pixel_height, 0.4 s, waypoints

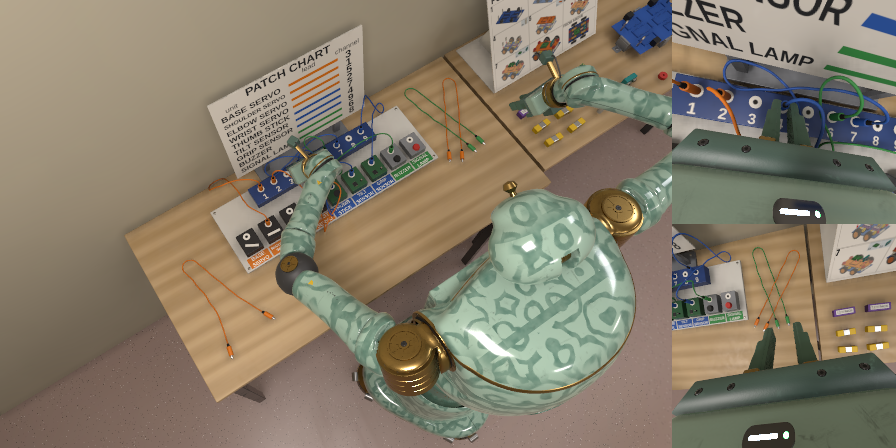R 477 1162 771, -30 87 39, 79 1 61, 26. L -82 1346 689, -32 82 48, 84 1 54, 11. Base. Camera 1412, 1 93 36, 100 -1 0

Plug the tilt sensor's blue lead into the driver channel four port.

R519101251 L300166049500500500489 B500500500
